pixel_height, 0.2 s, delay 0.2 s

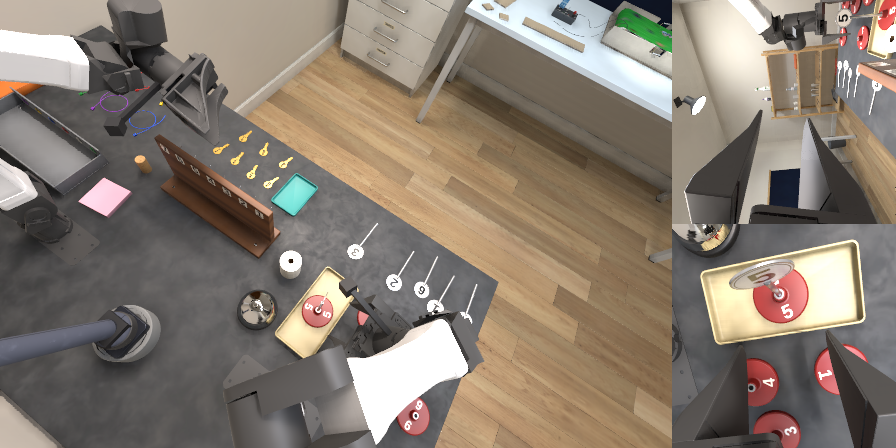R 111 616 90, -33 92 23, 57 0 82, 75. L -152 424 359, 80 4 -59, 14 96 26, 40. Camera 695, 14 89 44, 99 -15 0

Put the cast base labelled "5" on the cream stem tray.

R352327099500500501500 L207133271500500500500
